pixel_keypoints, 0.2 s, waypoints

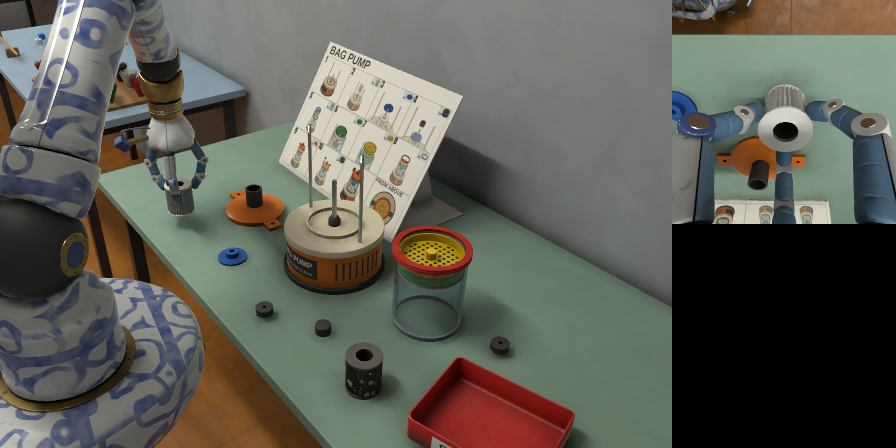R -306 -72 1206, 0 85 53, -11 -53 84, 46, tips 0 -30 146, 27 16 146, -28 16 146. Base. Camera 665, 0 -85 -53

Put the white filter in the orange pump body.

R348341467355441473357421464t500510497i487492495m513493495 B500500500
